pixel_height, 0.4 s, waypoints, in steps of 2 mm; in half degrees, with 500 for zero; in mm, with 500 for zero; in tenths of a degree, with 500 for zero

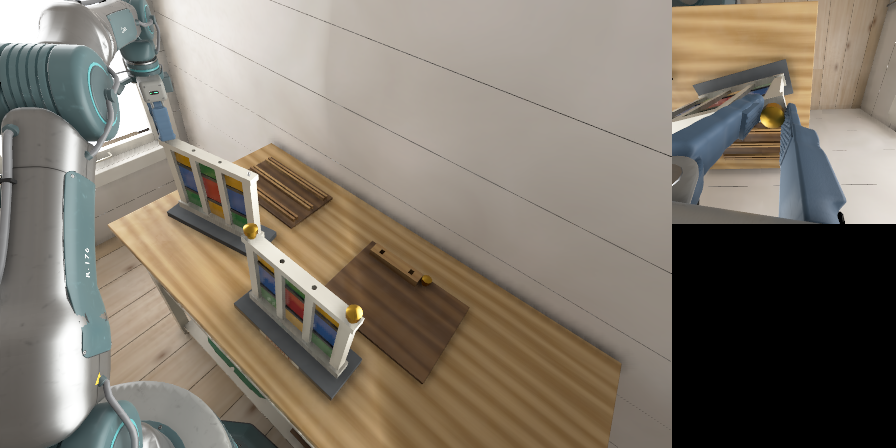R -386 483 728, 0 100 0, -53 0 85, 26. Base. Camera 1500, 8 73 68, 99 -11 0

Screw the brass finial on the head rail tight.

R168130508501613501474 B500500500
